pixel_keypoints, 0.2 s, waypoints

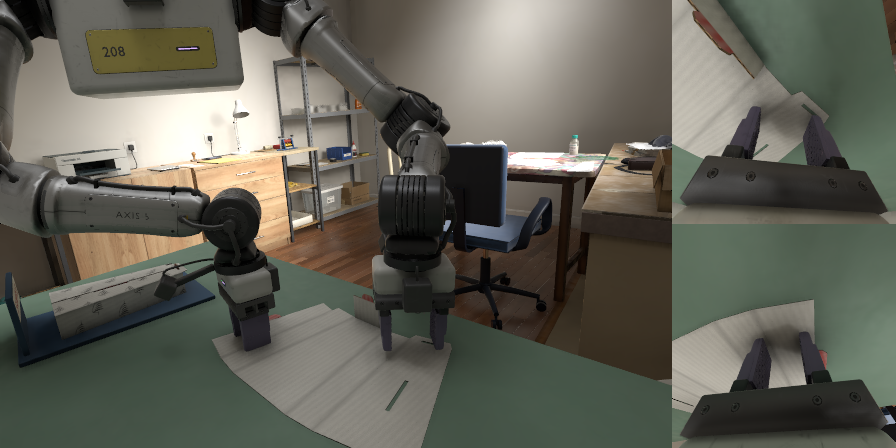R -124 158 587, 8 96 27, -50 -20 84, 37. L 98 144 523, 4 96 28, 100 -4 -3, 54. Base. Camera 316, -8 -96 -27

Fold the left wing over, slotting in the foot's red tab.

R403549505421676505409651505 L581541481611675470548668495 B500500500
